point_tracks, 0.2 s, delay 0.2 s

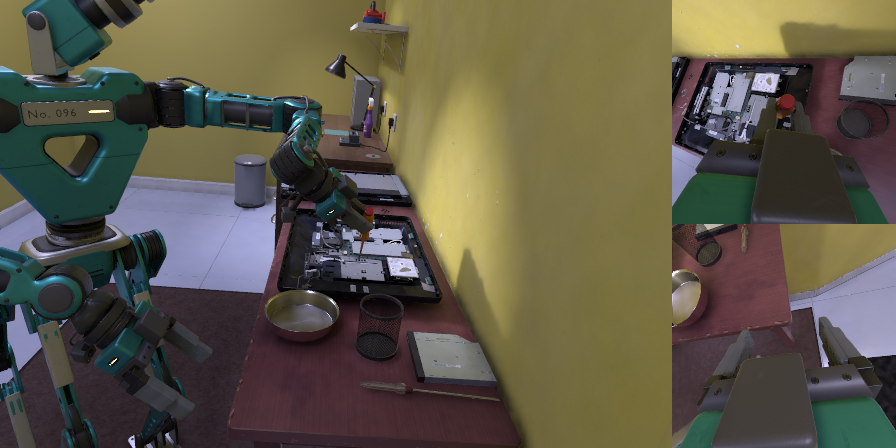R -207 221 638, 68 65 34, 2 44 -90, 94. L 56 -6 901, 64 48 60, 7 75 -66, 24. Camera 549, 8 -92 -38
0: (119.8, 329.7, 0.597)
1: (200.5, 349.7, 0.689)
2: (179.0, 410.0, 0.587)
10: (323.9, 188.9, 0.829)
11: (363.8, 228.1, 0.887)
12: (361.5, 212.1, 0.916)

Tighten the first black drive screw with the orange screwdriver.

0: (119.8, 329.7, 0.597)
1: (200.5, 349.6, 0.689)
2: (179.0, 410.0, 0.586)
10: (370.1, 177.8, 0.879)
11: (396.5, 210.2, 0.961)
12: (390.1, 206.4, 0.974)
